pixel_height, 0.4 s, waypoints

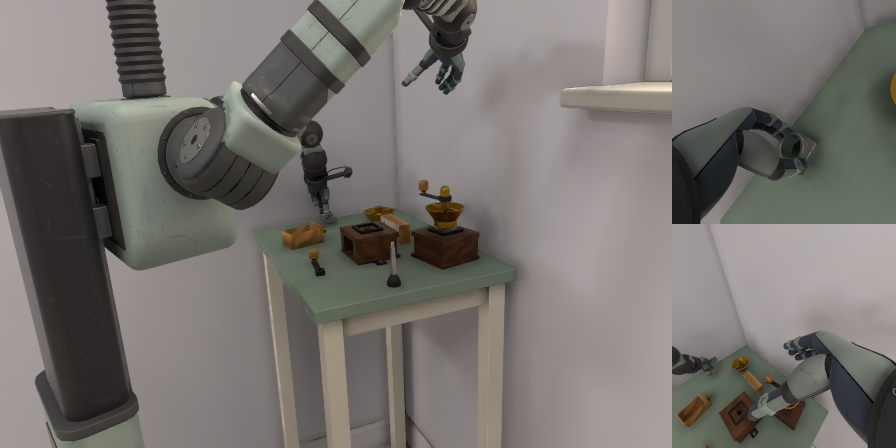R 169 39 1069, -52 66 54, 76 7 65, 81, tips 13 -10 103, 18 89 104, 3 90 105, -11 90 102. L -56 396 1473, 10 99 2, 14 0 -99, 33, tips 13 -16 105, 20 -61 105, 5 -62 105, -8 -34 49. Base. Camera 429, -2 28 96, 100 7 0

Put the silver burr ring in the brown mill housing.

R423081390500500500500 L332205070500503500485t501485497i499507499m500509497r500499498 B500500500
